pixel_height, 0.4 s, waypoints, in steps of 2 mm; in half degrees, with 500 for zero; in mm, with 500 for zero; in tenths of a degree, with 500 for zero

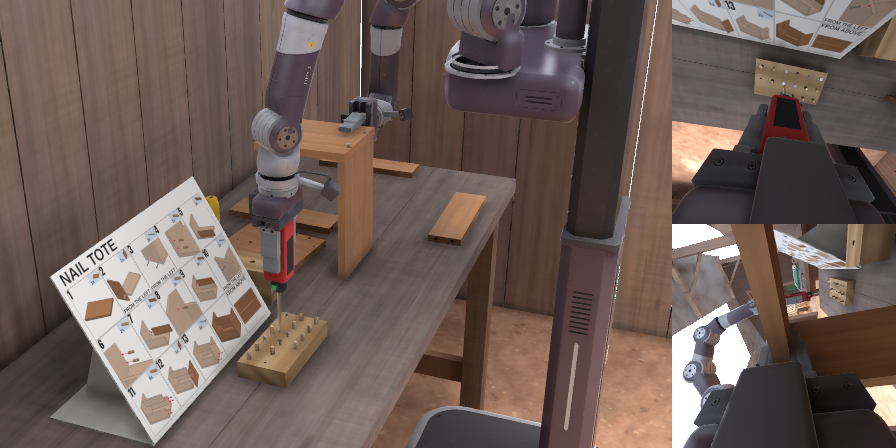R 22 635 1800, -37 -1 -93, 0 100 -1, 20. L -95 701 1376, -1 100 1, 37 0 93, 46. Base. Camera 1663, 0 42 91, 100 0 0

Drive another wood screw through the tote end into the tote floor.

R346134514501499502480 L278260478500500500490 B500500500
